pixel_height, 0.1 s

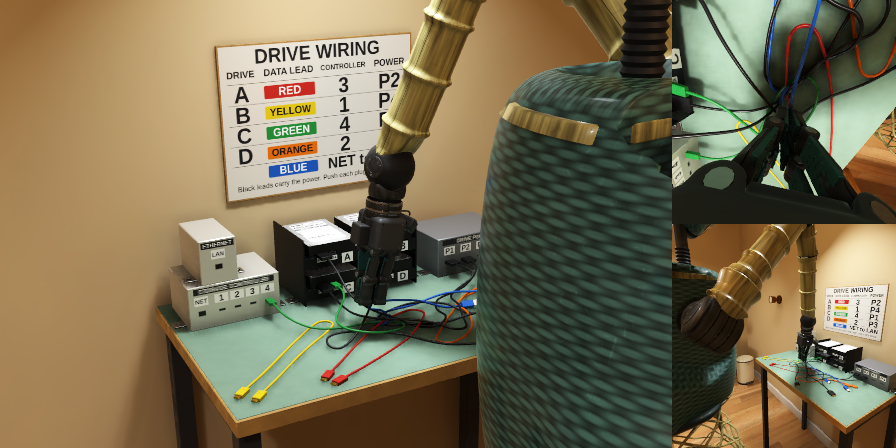R 44 549 1316, -16 98 -7, 42 0 -91, 3. Base. Camera 619, -1 30 95, 100 3 0

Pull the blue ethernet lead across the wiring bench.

R370295068500500500513 B500500500
